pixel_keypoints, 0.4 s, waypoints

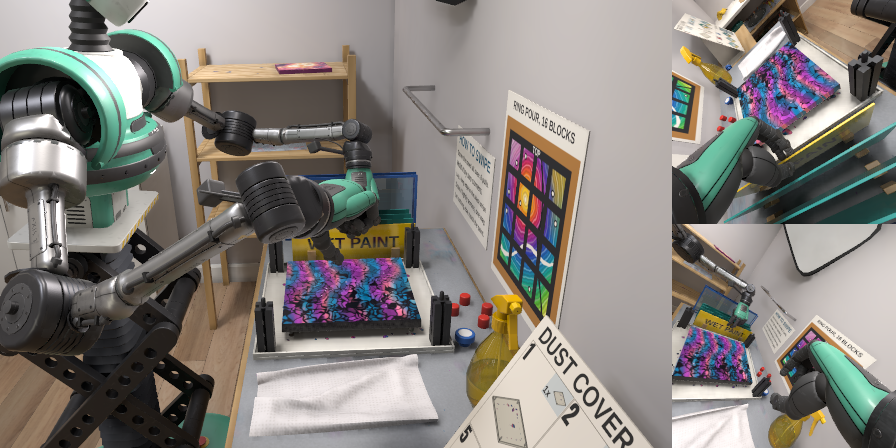R 11 25 753, 24 65 72, 40 -74 53, 17, tips 15 24 124, 16 69 126, 7 44 74, -10 40 66, -21 39 60. L 41 8 1313, 1 85 53, -4 -53 85, 7, tips 15 -35 125, 24 -57 126, 6 -59 126, -10 -40 66, -21 -39 59. Base. Camera 613, -2 -92 -39

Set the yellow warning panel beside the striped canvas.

R484433500503540502511513498t501500500i500500500m500500500r500500499l500500500 L517436500516500498517507502t500489498i499508499m500508498r500500500l500500500 B500500500
